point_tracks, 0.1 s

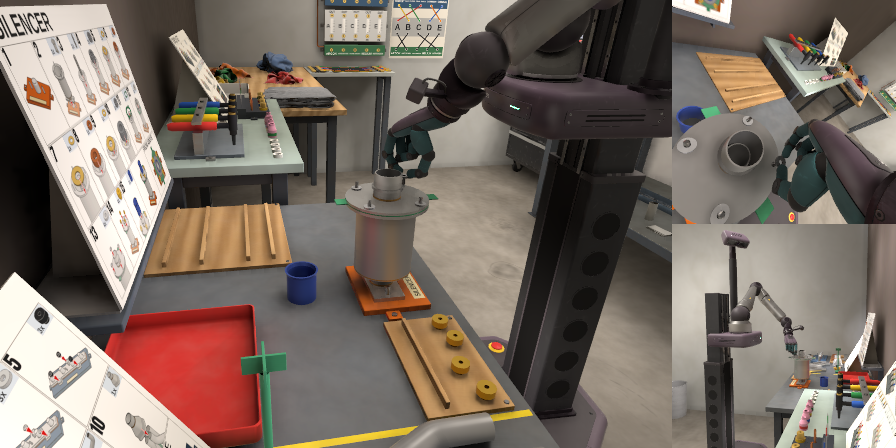R 123 -83 834, -2 91 42, -62 -34 71, 4, tips 18 32 107, 19 59 109, 7 45 63, -10 43 56, -21 41 51. Base. Camera 469, 2 -91 -42
0: (410.3, 108.0, 0.783)
1: (409.3, 178.3, 0.825)
2: (399.4, 174.5, 0.842)
3: (0.018, 0.032, 0.107)
4: (0.019, 0.059, 0.109)
5: (0.007, 0.045, 0.063)
6: (-0.010, 0.043, 0.056)
7: (-0.021, 0.041, 0.051)
base: (0.000, 0.000, 0.000)

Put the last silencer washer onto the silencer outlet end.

0: (410.0, 110.9, 0.785)
1: (408.1, 180.6, 0.829)
2: (400.0, 177.4, 0.843)
3: (0.018, 0.038, 0.104)
4: (0.020, 0.051, 0.104)
